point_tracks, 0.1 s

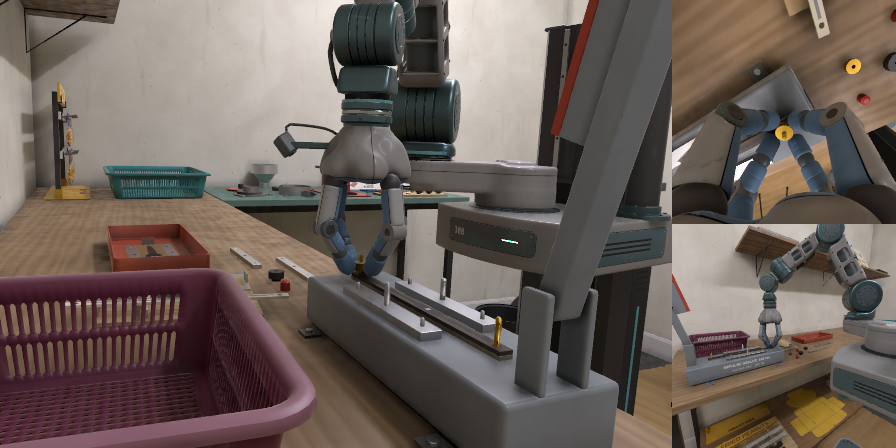R 30 42 678, -3 99 15, 79 -7 61, 21, tips 0 -20 157, 20 0 157, 0 20 157, -20 0 157. Camera 230, 3 -99 -15
0: (363.8, 158.2, 0.659)
1: (346.7, 259.5, 0.665)
2: (372.6, 255.9, 0.690)
3: (0.000, -0.020, 0.157)
4: (0.020, 0.000, 0.157)
5: (0.000, 0.020, 0.157)
6: (-0.020, 0.000, 0.157)

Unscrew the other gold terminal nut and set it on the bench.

0: (364.8, 158.5, 0.660)
1: (342.6, 258.0, 0.673)
2: (379.0, 257.6, 0.682)
3: (0.000, -0.022, 0.156)
4: (0.023, 0.000, 0.157)
5: (0.000, 0.023, 0.157)
6: (-0.023, 0.000, 0.157)
